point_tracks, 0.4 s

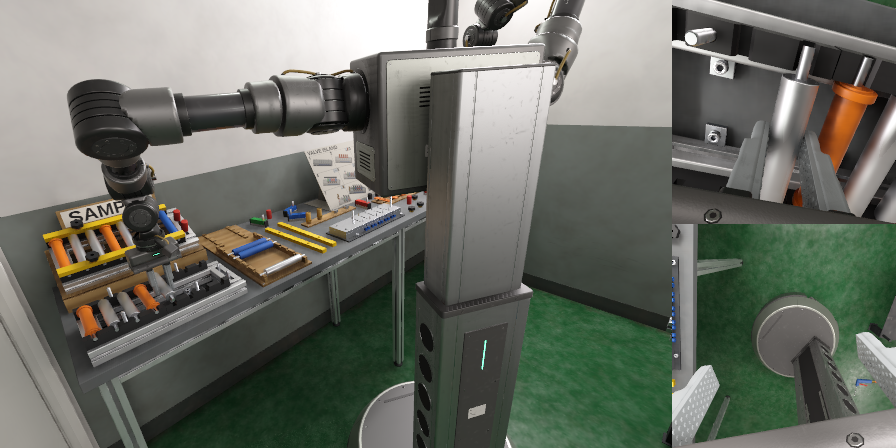R 436 -354 1063, 7 92 38, 92 9 -39, 110. L -446 162 869, 3 91 42, -72 31 -62, 24. Base. Camera 525, -7 -92 -38
0: (476.2, 69.7, 1.018)
1: (451.3, 112.1, 1.088)
2: (495.5, 110.4, 1.037)
10: (150.5, 245.0, 0.819)
11: (153.5, 289.4, 0.856)
12: (171.2, 282.2, 0.883)
base: (0.000, 0.000, 0.000)

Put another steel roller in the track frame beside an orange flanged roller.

0: (476.3, 69.7, 1.017)
1: (451.3, 112.0, 1.088)
2: (495.5, 110.4, 1.037)
10: (151.3, 249.0, 0.826)
11: (157.1, 292.8, 0.863)
12: (170.7, 287.2, 0.884)
